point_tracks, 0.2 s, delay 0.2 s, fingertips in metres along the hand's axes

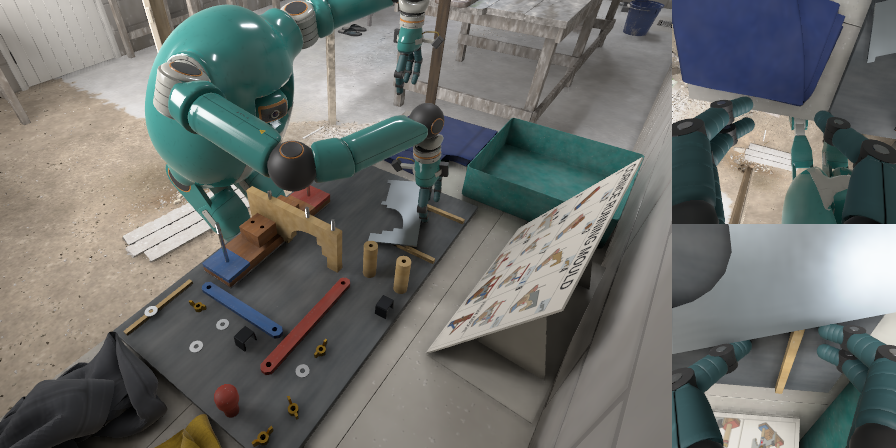R 225 -39 1018, 16 74 65, 36 -66 66, 63, tips 0 -40 140, 12 40 141, -12 40 141. L 187 -379 1127, 1 74 67, -47 59 -65, 60, tips 0 39 145, 12 -38 147, -12 -38 147. Base. Camera 686, -2 -74 -67
0: (426.6, 165.9, 0.940)
1: (423.7, 218.0, 0.991)
2: (431.1, 196.4, 1.045)
3 thumb: (0.000, -0.040, 0.140)
4 index: (0.012, 0.040, 0.141)
5 middle: (-0.012, 0.040, 0.141)
10: (409.4, 35.6, 1.047)
11: (398.9, 87.8, 1.101)
12: (409.7, 76.7, 1.153)
13 thumb: (0.000, 0.039, 0.145)
14 index: (0.012, -0.038, 0.147)
15 middle: (-0.012, -0.038, 0.147)
base: (0.000, 0.000, 0.000)

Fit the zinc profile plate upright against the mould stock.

0: (420.3, 163.2, 0.948)
1: (417.4, 215.2, 0.998)
2: (425.0, 193.7, 1.054)
3 thumb: (0.000, -0.042, 0.141)
4 index: (0.012, 0.039, 0.140)
5 middle: (-0.012, 0.039, 0.141)
10: (409.3, 35.5, 1.047)
11: (398.8, 87.7, 1.101)
12: (409.7, 76.7, 1.153)
